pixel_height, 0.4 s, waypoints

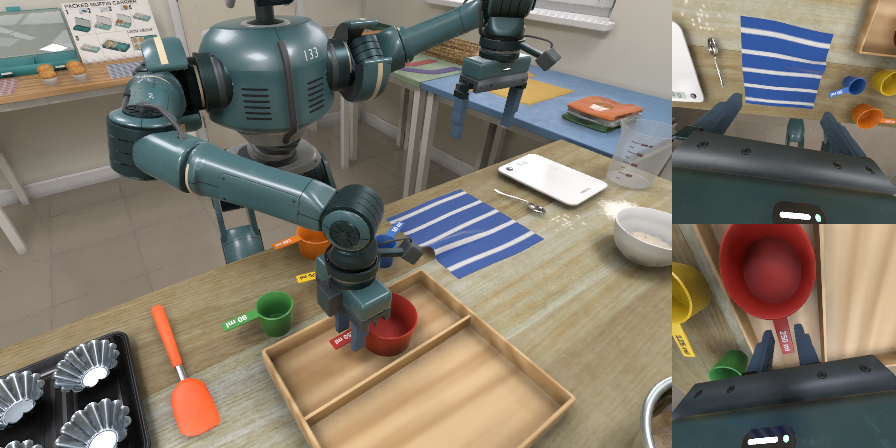R 16 468 359, -1 100 0, 55 0 -83, 29. L 271 285 687, 0 100 0, -91 0 -42, 110. Base. Camera 528, -1 60 80, 100 1 0

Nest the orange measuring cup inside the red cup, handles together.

R349326073 B500500500
